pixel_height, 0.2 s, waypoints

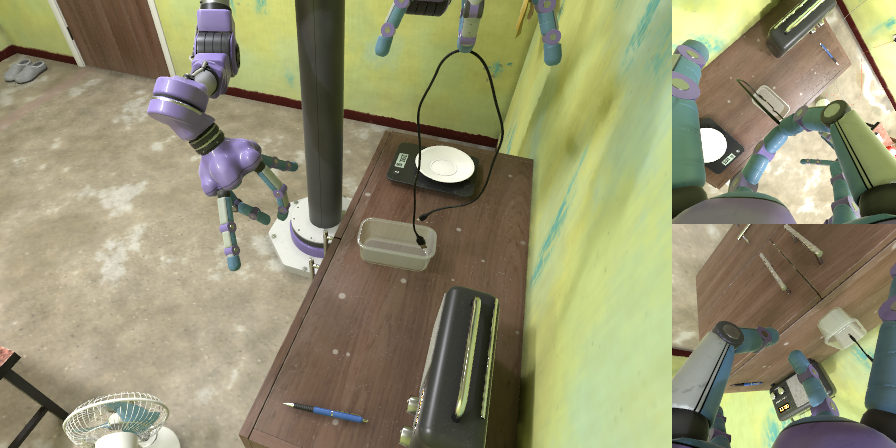R -130 610 599, 52 84 -15, 80 -54 -24, 25, tips 0 -22 179, 143 0 160, 0 22 179, -146 0 157. L 181 264 585, -4 92 -40, -22 -40 -89, 0, tips 0 7 164, 115 0 177, -1 -8 164, -116 0 177. Camera 720, 0 73 69, 100 0 0

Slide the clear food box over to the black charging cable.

R271214110500500500501t500500500i503500497m500500500r500500500 L463064433504500509501t500491492i500500500m501514489r500500500
